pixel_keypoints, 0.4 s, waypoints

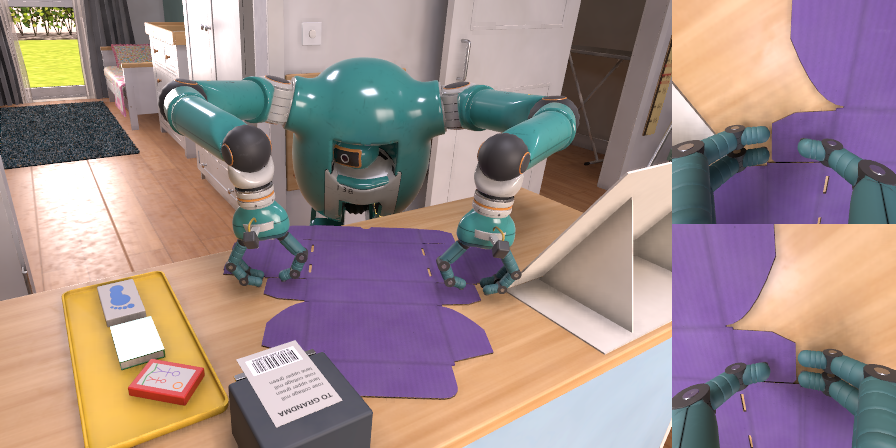R -109 98 857, 11 90 42, -99 9 5, 26, tips 0 -22 129, 12 21 130, -12 21 130. L 231 111 853, -8 90 43, -100 -8 -1, 26, tips 0 22 129, 12 -21 130, -12 -21 130. Base. Camera 1269, 3 -91 -42

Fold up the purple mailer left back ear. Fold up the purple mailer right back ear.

R425502509450593508423597508t500500500i500500500m500500500 L648513508621605507645609507t500500500i500500500m500500500 B500500500
